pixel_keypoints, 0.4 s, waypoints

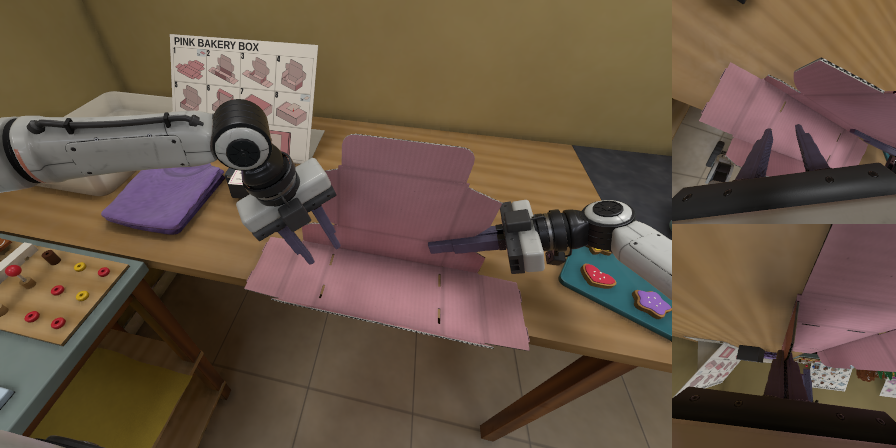R 192 40 601, -88 15 45, -23 70 -68, 3. L -27 43 553, 31 55 78, 86 -51 3, 42. Base. Head 13 46. Camera 1375, 0 -69 -72

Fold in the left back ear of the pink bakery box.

R668518503598525501598535508 L411465525460503522455518518 B500500500 E500500
